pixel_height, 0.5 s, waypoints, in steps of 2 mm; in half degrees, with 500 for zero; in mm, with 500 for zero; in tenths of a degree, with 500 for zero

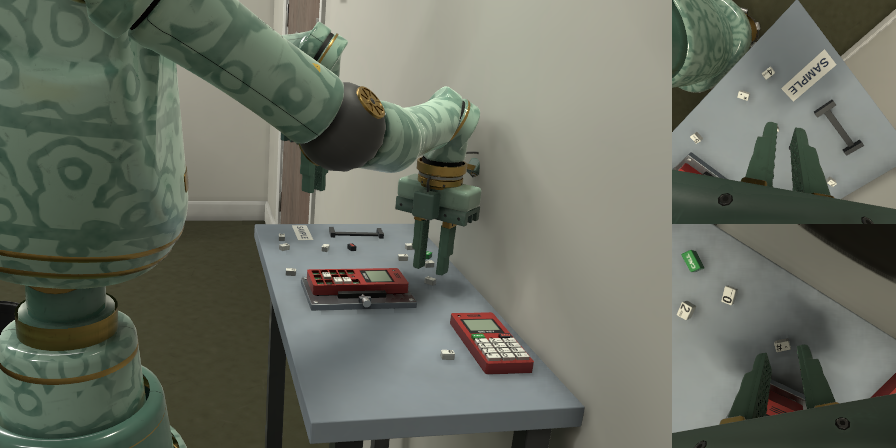R 162 381 1009, 0 100 -1, 81 0 -58, 27. L -17 315 1164, 0 100 -1, 70 1 71, 15. Base. Camera 1196, 2 31 95, 100 -6 0

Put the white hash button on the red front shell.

R429273399500500500500 L313183441501501500500 B500500500
